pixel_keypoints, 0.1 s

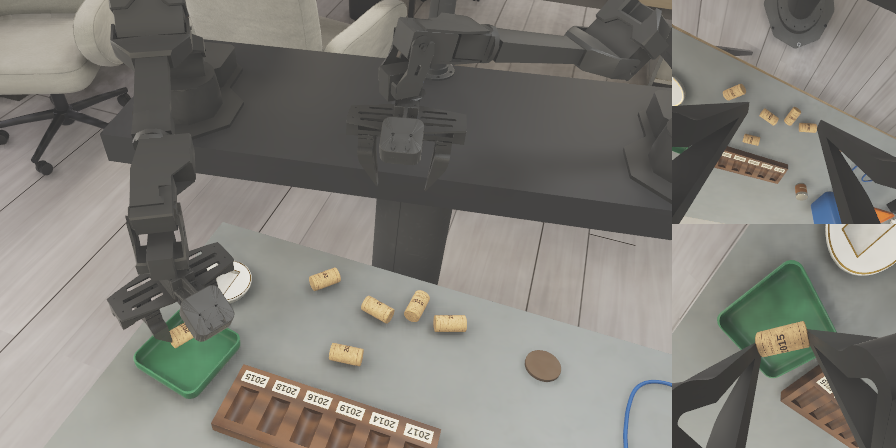R -200 140 761, -2 73 69, 77 -43 47, 43. L 91 -59 795, 1 76 65, 98 11 -14, 66. Camera 685, 1 -73 -69

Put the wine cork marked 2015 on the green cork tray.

R334571505330678506369643503 L570319500
